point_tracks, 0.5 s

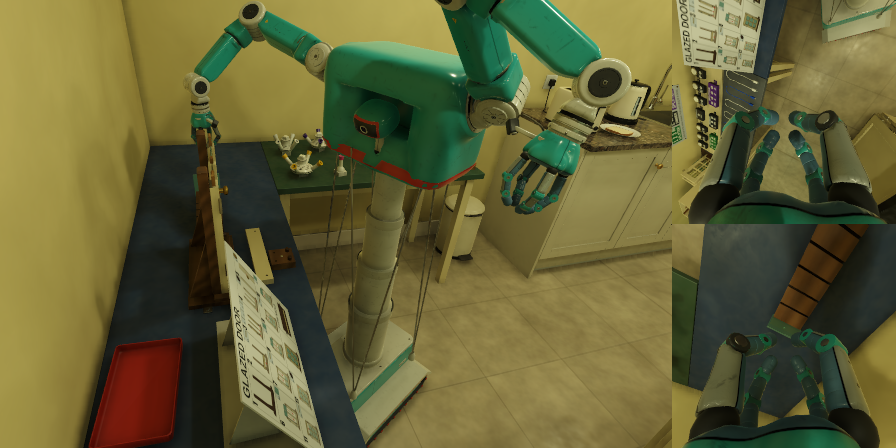R -464 -285 1434, -2 81 59, -100 -3 1, 26, tips 0 -20 123, 20 0 123, 0 20 124, -20 0 124. L 317 -36 689, -38 83 41, 15 -39 91, 19, tips 0 16 123, 17 0 123, 0 -16 123, -17 0 123. Base. Camera 1585, 7 -83 -55
0: (200.5, 111.7, 1.363)
1: (212.9, 144.2, 1.434)
2: (200.2, 143.9, 1.434)
3: (0.000, -0.020, 0.123)
4: (0.020, 0.000, 0.123)
5: (0.000, 0.020, 0.124)
6: (-0.020, 0.000, 0.124)
10: (560.3, 139.3, 0.639)
11: (514.6, 198.7, 0.706)
12: (520.8, 206.5, 0.671)
13: (0.000, 0.016, 0.123)
14: (0.017, 0.000, 0.123)
15: (0.000, -0.016, 0.123)
16: (-0.017, 0.000, 0.123)
base: (0.000, 0.000, 0.000)

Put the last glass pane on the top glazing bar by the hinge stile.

0: (199.9, 128.8, 1.453)
1: (209.1, 160.0, 1.515)
2: (199.1, 157.4, 1.528)
10: (560.3, 139.3, 0.639)
11: (514.6, 198.8, 0.706)
12: (520.7, 206.5, 0.671)
14: (0.018, 0.000, 0.123)
15: (0.000, -0.017, 0.123)
